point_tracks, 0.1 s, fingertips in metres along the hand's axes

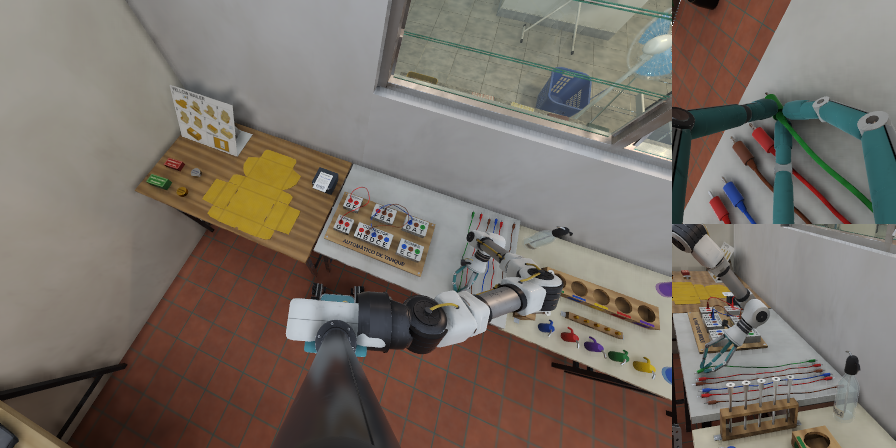R 597 326 1135, -26 85 46, 30 -38 87, 6, tips 0 -13 201, 6 2 201, -8 4 202. Base. Camera 1209, -1 -36 -93
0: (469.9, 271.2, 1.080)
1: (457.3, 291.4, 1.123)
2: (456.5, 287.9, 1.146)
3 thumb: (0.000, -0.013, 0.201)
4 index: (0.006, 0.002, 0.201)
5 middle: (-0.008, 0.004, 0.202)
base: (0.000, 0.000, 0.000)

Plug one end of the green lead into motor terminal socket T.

0: (475.1, 269.8, 1.038)
1: (461.7, 290.3, 1.085)
2: (461.0, 287.7, 1.102)
3 thumb: (0.000, -0.008, 0.199)
4 index: (0.005, 0.001, 0.200)
5 middle: (-0.005, -0.002, 0.200)
